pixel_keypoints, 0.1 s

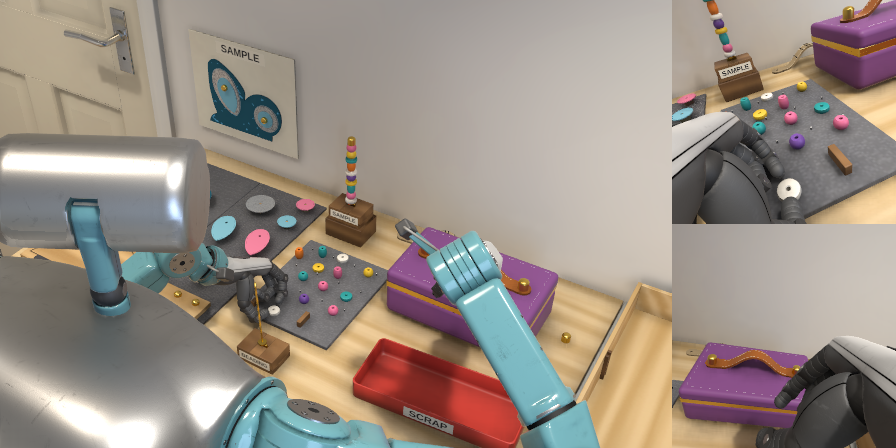R 161 85 1206, -31 45 84, 78 -39 49, 13, tips 15 27 124, 16 67 126, 6 44 74. L -107 152 1469, 41 85 34, -53 52 -67, 12, tips 17 -27 107, 18 -66 107, 6 -43 75. Base. Camera 1026, 0 -79 -61

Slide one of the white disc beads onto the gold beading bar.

R651535500603597499622580501t500500500i500500500m500500500 L407548503431644502444624504t500500500i500500500m500500500 B500500500
